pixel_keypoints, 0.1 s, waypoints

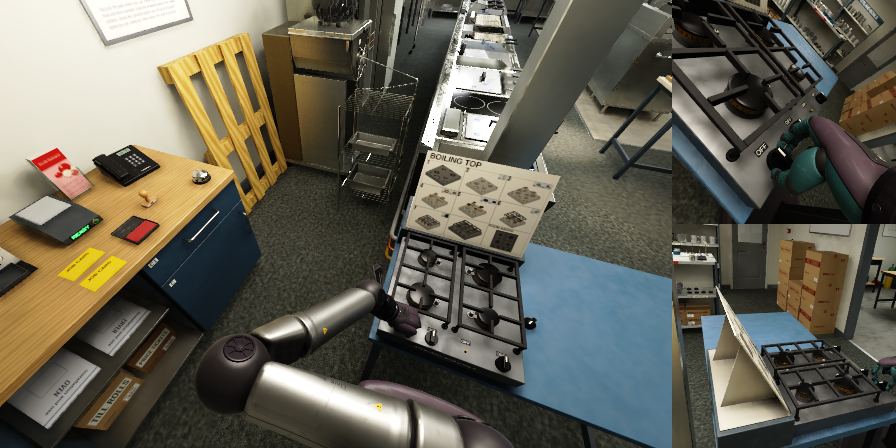R 196 307 791, 0 67 75, 100 5 -5, 28, tips 14 25 124, 23 68 125, 6 68 125, -11 43 56, -22 42 51. Base. Camera 885, 0 -66 -75

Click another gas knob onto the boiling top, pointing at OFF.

R570625511557649509568651510t504523493i498485495m500491497r501499499l500500500 B500501500
